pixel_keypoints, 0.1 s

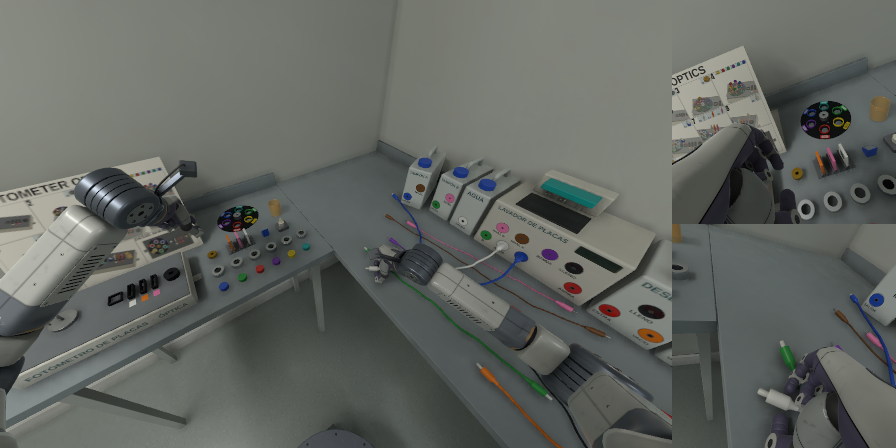R 124 147 701, -29 68 67, 7 -68 73, 13, tips 17 27 106, 17 67 108, 6 44 74, -10 40 66, -22 39 60. L -343 10 554, 22 57 79, 67 51 -54, 13, tips 17 -27 106, 17 -67 108, 7 -44 74, -10 -40 66, -21 -39 59. Base. Head 0 43. Camera 581, 0 -73 -68

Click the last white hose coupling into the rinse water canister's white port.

R556533499539575498538562498t500500500i499500500m500500500r500501500l500500500 L321456502t500500501i500500500m500500500r500500500l501500499 B500500500
